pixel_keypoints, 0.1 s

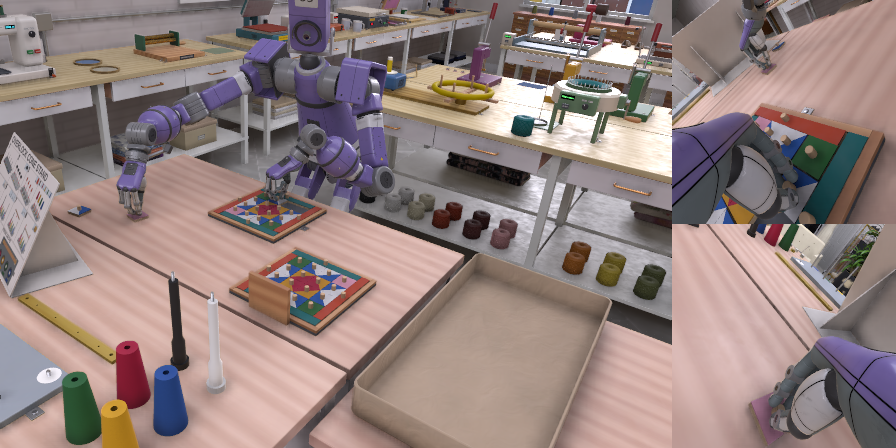R -584 -43 1625, -7 88 46, -12 45 -88, 4, tips 15 36 125, 25 54 126, 6 56 125, -10 41 65. L -187 -90 1759, -9 88 46, 89 -14 44, 5, tips 15 -35 124, 23 -55 126, 7 -55 125, -10 -40 65. Base. Camera 777, 7 -88 -46

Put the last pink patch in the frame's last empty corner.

R298414496303469494300472499t501503499i498497499m500499500r500500500 L442404500443456499438457501i500500500m499500500r500500500
